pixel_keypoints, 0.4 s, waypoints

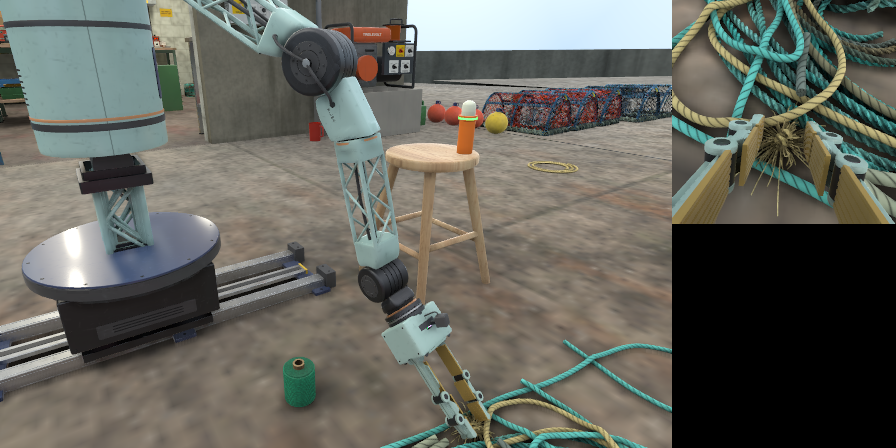R 280 404 876, 52 83 -19, -69 28 -67, 48. Camera 740, -1 -93 -37

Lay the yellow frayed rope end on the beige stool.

R600712499640775500626803500
